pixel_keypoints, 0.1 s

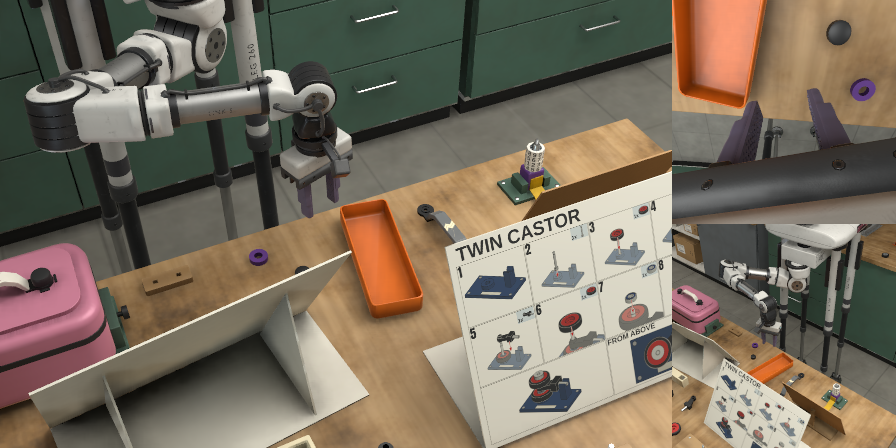R -26 -37 1430, 4 72 69, -76 48 -45, 44. Base. Camera 1055, -3 -73 -69

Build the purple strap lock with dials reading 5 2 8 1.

R440405497462475497431503497 B500500500
